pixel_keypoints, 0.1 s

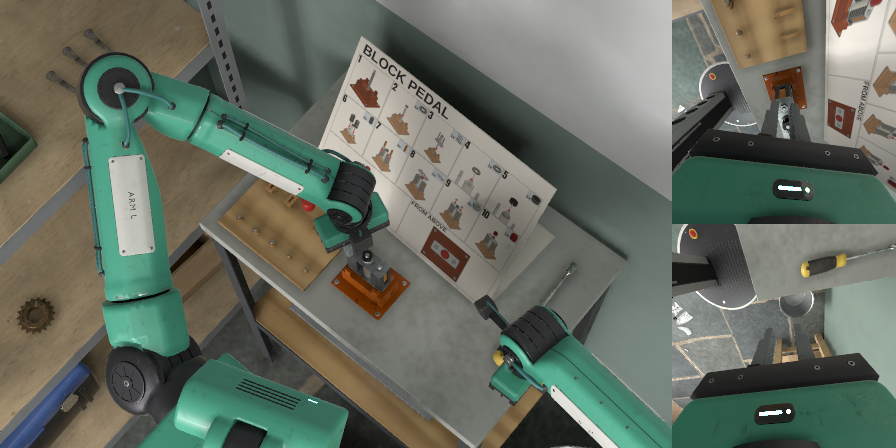R 276 237 1684, 5 40 91, 65 -71 27, 29. L 32 36 1864, 7 40 91, 90 -41 11, 16. Base. Camera 1857, -7 -40 -91

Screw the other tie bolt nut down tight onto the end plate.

R689699500 L514487500524527499512534500 B500500500
